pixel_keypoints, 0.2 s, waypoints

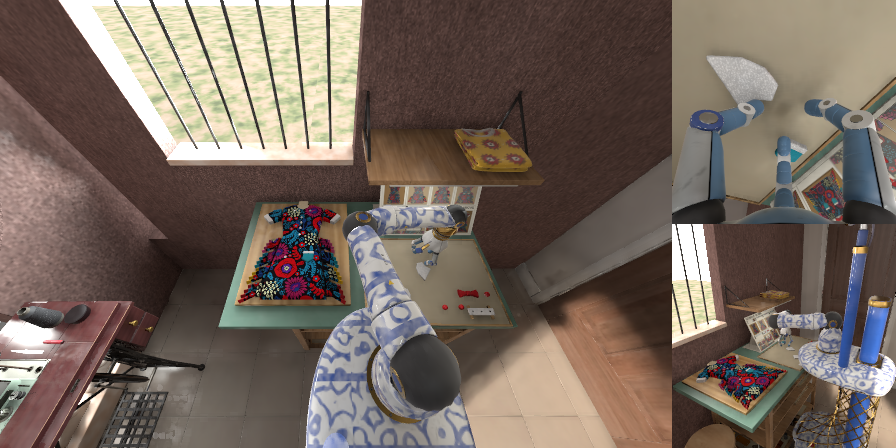R 359 125 910, -6 59 80, -6 -80 59, 54, tips 0 -35 147, 30 18 147, -30 17 147. Base. Head 0 52. Camera 828, 0 -62 -78

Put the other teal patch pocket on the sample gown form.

R604512521595546524590527515t500500500i500500500m500500500 B500500500 E501500
